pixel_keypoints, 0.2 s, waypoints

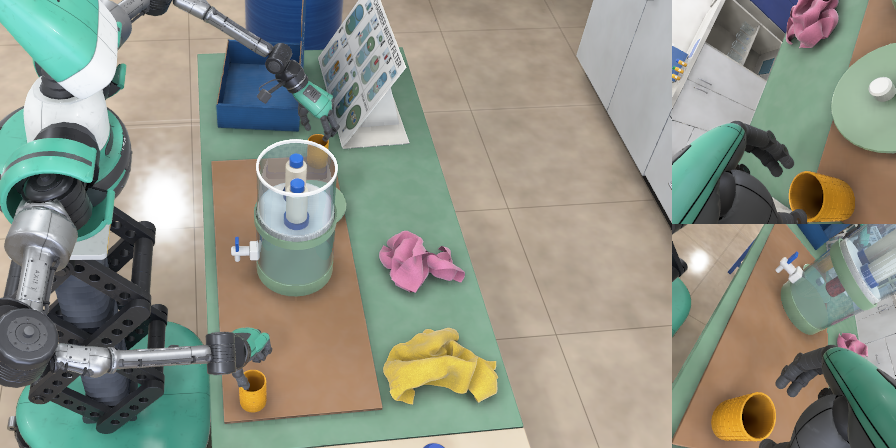R -172 284 1657, 15 70 70, 11 -71 70, 52, tips 15 14 124, 24 80 125, 6 80 125, -10 41 65, -22 39 59. L -48 -240 2172, 4 55 83, -86 -40 31, 41, tips 14 -19 125, 24 -75 125, 7 -75 125, -10 -40 66, -22 -39 59. Base. Camera 1536, 5 -69 -72

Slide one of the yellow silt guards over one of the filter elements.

R397663501409742501414696501t500500500i500501500m500500500r500500499l500500500 L478312500469352500492367499t500500500i501500499m500500500r500500500l500500499 B500500500
